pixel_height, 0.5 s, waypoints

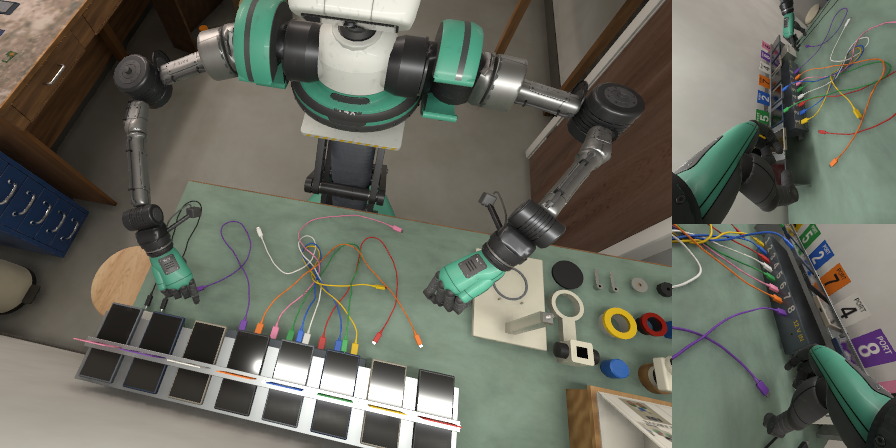R -383 864 220, -13 98 -15, 57 -5 -82, 48, tips 16 4 123, 14 91 125, 7 44 74, -10 40 66, -22 39 59. L 225 678 146, 8 93 -36, 97 0 23, 14, tips 17 -26 106, 17 -68 108, 6 -44 75, -10 -40 66, -21 -39 60. Base. Camera 909, 0 91 42, 100 0 0

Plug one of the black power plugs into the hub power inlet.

R169292072474446516501t498499501i500499500m500500500r500500500l500500499 L450299230500500500501t499501500i500500500m500500499r500500499l500499499 B500500500
